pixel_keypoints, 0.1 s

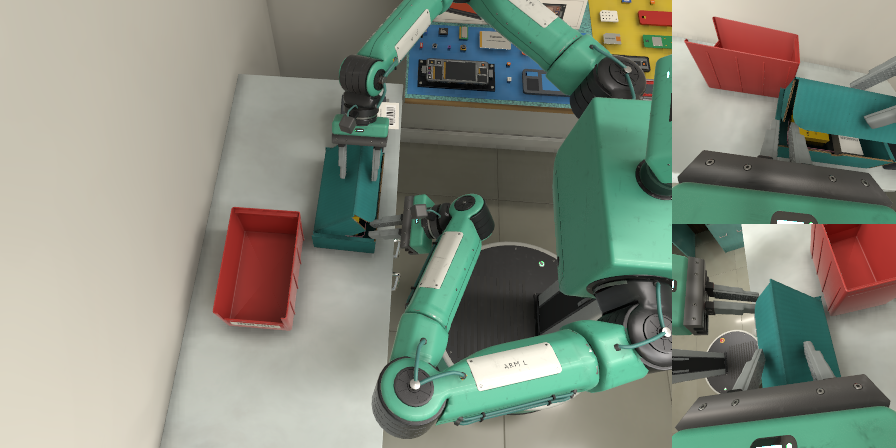R 49 -109 1126, -1 85 53, -99 -9 12, 56. L 85 11 1114, -82 10 56, 14 -92 37, 14. Base. Camera 1151, -3 -40 -92

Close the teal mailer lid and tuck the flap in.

R523343501537425501505421501 L586506490540493502535514501 B500500500
